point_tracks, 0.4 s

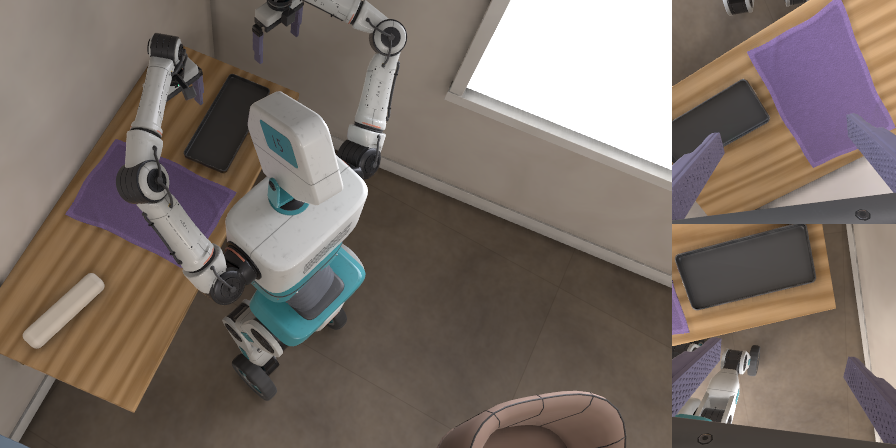R -163 -495 1810, -12 40 91, 68 -63 37, 128. L -399 -276 1654, -12 40 91, -68 63 -36, 128. Base. Camera 1863, 12 -40 -91
0: (277.6, 13.4, 1.701)
1: (256.5, 58.0, 1.783)
2: (294.9, 29.5, 1.837)
10: (171.5, 85.7, 1.545)
11: (153.7, 130.8, 1.627)
12: (199.0, 97.2, 1.681)
base: (0.000, 0.000, 0.000)

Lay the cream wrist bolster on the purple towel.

0: (278.2, 13.6, 1.701)
1: (257.0, 58.0, 1.783)
2: (295.4, 29.6, 1.837)
10: (171.9, 85.8, 1.544)
11: (154.0, 130.9, 1.626)
12: (199.3, 97.3, 1.680)
base: (0.005, 0.000, 0.183)
